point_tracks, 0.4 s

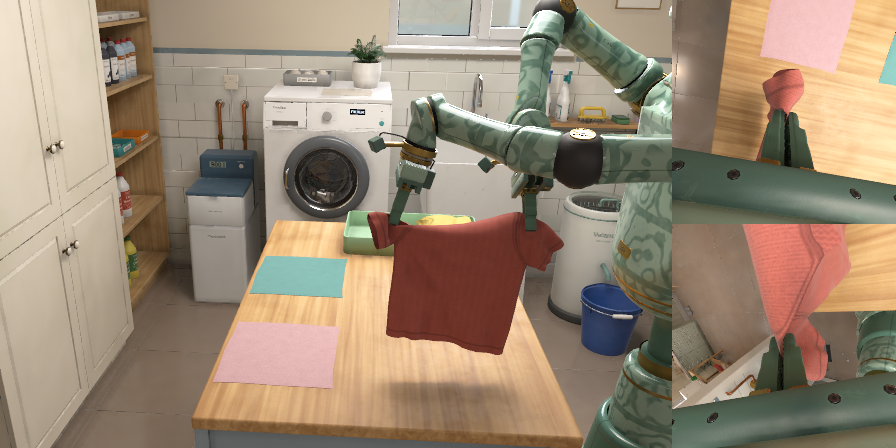R 380 4 1223, -5 96 -26, 6 26 96, 2. L 117 -14 1239, -29 90 33, 7 -32 94, 3. Base. Camera 778, 1 -93 -36
0: (527.3, 167.4, 1.254)
1: (530.3, 223.5, 1.213)
2: (527.6, 226.4, 1.234)
10: (413.9, 159.6, 1.199)
11: (393.6, 214.1, 1.249)
12: (393.8, 217.7, 1.228)
base: (0.000, 0.000, 0.000)

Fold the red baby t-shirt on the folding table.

0: (527.3, 167.5, 1.254)
1: (530.1, 223.7, 1.214)
2: (527.7, 226.4, 1.233)
10: (414.2, 159.8, 1.199)
11: (393.9, 214.4, 1.249)
12: (394.1, 217.8, 1.228)
